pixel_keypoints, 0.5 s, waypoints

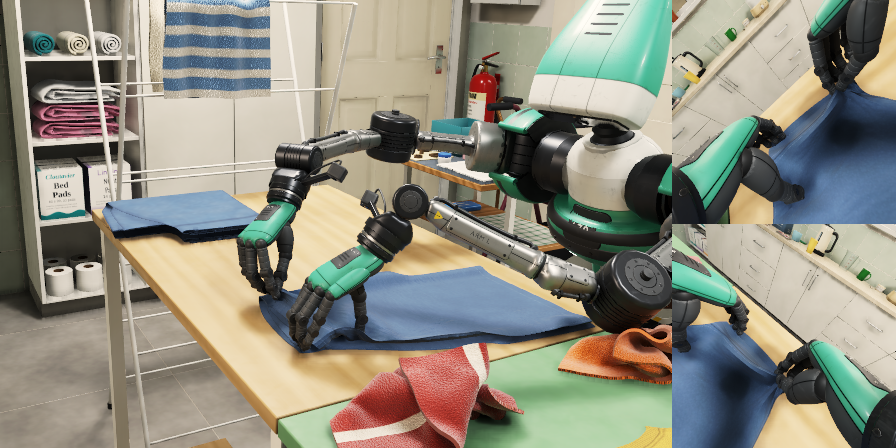R -94 102 1184, 14 98 13, -67 19 -72, 0, tips 19 52 120, 25 60 127, 4 52 123, -12 51 122, -28 53 109. L -9 156 1077, -4 95 32, 94 -7 33, 76, tips 15 -1 125, 21 -92 125, 4 -92 125, -13 -92 122, -28 -94 107. Base. Camera 478, 3 -96 -29

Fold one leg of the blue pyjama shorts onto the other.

R430484500t501524485i495476490m501496498r500500500l500500500 L500550505529658505464670504t500503500i500500500m500502500r500500500l500500500 B500500500
